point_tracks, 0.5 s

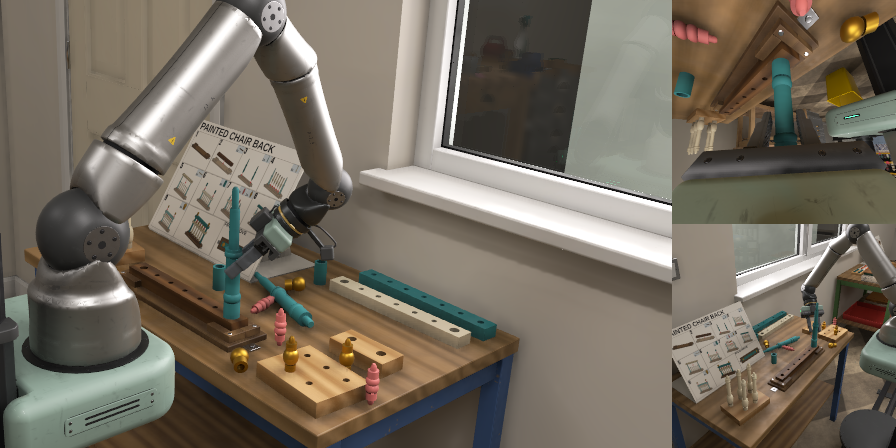R -180 75 1424, -76 62 20, 0 31 -95, 34. Base. Camera 657, 7 -95 -31
0: (284.2, 223.6, 1.400)
1: (235.3, 260.1, 1.450)
2: (231.6, 271.1, 1.398)
base: (0.000, 0.000, 0.000)

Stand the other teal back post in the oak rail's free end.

0: (296.2, 213.8, 1.394)
1: (246.7, 250.9, 1.444)
2: (243.5, 261.6, 1.392)
